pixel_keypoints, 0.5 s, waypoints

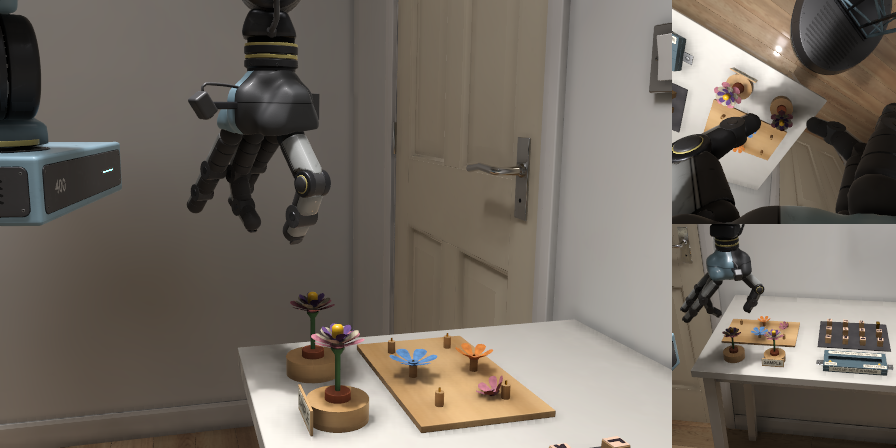R -75 1 772, -1 98 18, -65 -15 75, 60, tips 0 -43 167, 30 125 157, 0 40 169, -30 125 157. Camera 329, 0 -99 -17

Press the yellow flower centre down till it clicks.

done
